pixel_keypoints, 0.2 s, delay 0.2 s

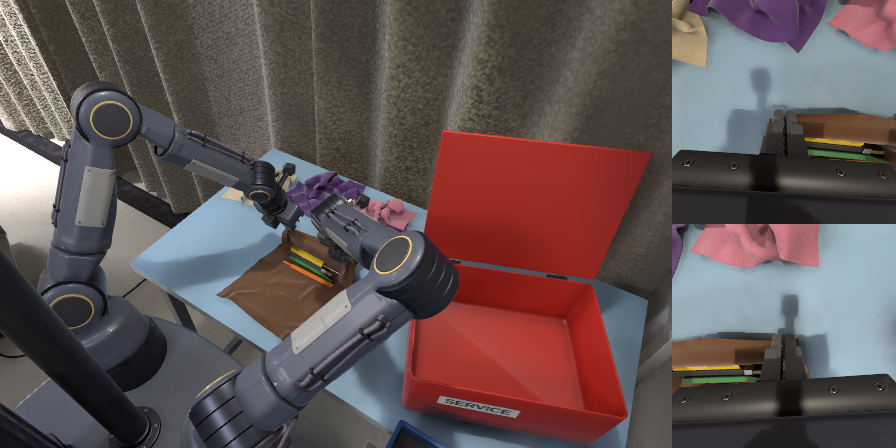R 37 78 1037, 20 43 88, 85 38 -37, 2. L -118 5 1105, 20 43 88, 84 39 -38, 2. Base. Camera 868, 0 -70 -72

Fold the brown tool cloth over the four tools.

R497529483508549486513552489 L432481482452507488447504486 B500500500
